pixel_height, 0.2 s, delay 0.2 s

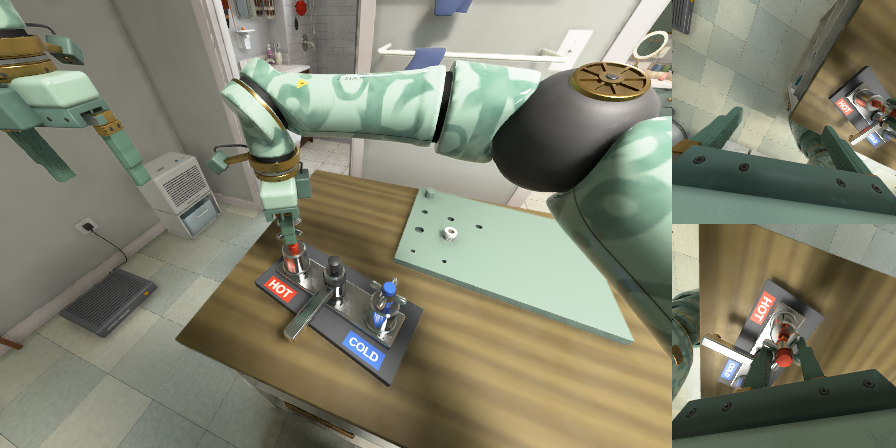R -85 289 292, 1 100 1, -17 -1 99, 34. L -339 168 284, 0 100 0, 100 0 -8, 110. Base. Camera 441, 0 69 73, 100 0 0

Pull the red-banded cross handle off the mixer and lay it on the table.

R307221177500500500490 L099173272 B500500500
